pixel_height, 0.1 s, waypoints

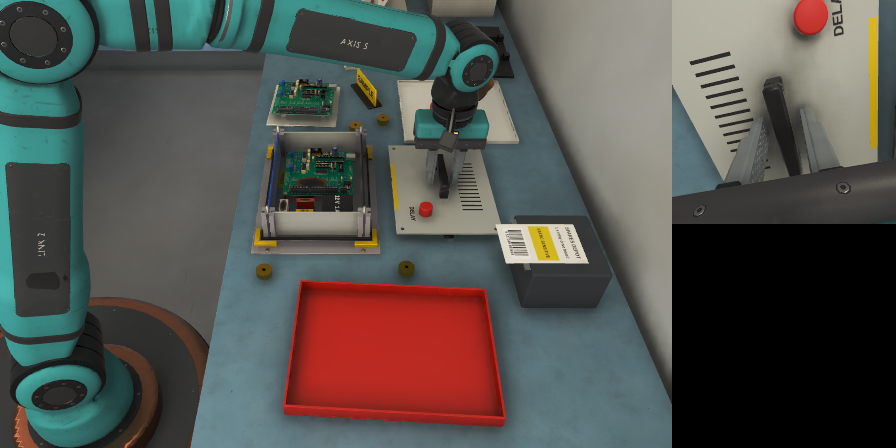R 181 638 760, 0 100 0, -100 0 1, 30. Camera 671, 0 70 71, 100 0 0

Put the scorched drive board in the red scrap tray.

R439151083500518499500
